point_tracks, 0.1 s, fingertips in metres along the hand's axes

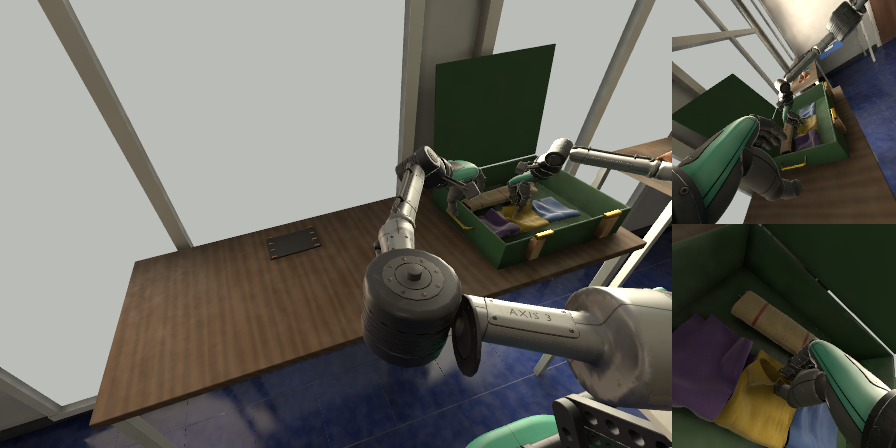R 592 -55 1027, 15 89 42, -26 -37 89, 0, tips 15 37 125, 20 51 126, 5 50 126, -12 47 121, -27 49 110. L 304 -55 739, 35 58 73, -73 66 -18, 65, tips 15 -7 124, 21 -87 125, 4 -87 126, -13 -87 122, -28 -89 109. Base. Camera 700, -8 -77 -63
0: (520.3, 170.7, 0.977)
1: (519.1, 207.2, 1.019)
2: (514.3, 205.2, 1.036)
3 thumb: (0.015, 0.037, 0.125)
4 index: (0.020, 0.051, 0.126)
5 middle: (0.005, 0.050, 0.126)
6 ring: (-0.012, 0.047, 0.121)
7 little: (-0.027, 0.049, 0.110)
10: (461.9, 162.4, 0.651)
11: (452.8, 211.3, 0.732)
12: (476.5, 187.9, 0.747)
13 thumb: (0.015, -0.007, 0.124)
14 index: (0.021, -0.087, 0.125)
15 middle: (0.004, -0.087, 0.126)
16 ring: (-0.013, -0.087, 0.122)
17 little: (-0.028, -0.089, 0.109)
base: (0.000, 0.000, 0.000)

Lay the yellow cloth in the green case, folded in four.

0: (520.3, 170.5, 0.977)
1: (519.7, 207.3, 1.016)
2: (513.6, 204.7, 1.039)
3 thumb: (0.015, 0.031, 0.124)
4 index: (0.021, 0.066, 0.127)
5 middle: (0.003, 0.065, 0.126)
6 ring: (-0.013, 0.068, 0.123)
7 little: (-0.030, 0.071, 0.112)
10: (461.9, 162.4, 0.651)
11: (452.7, 211.4, 0.732)
12: (476.4, 187.9, 0.747)
13 thumb: (0.015, -0.006, 0.124)
16 ring: (-0.012, -0.087, 0.122)
17 little: (-0.027, -0.089, 0.109)
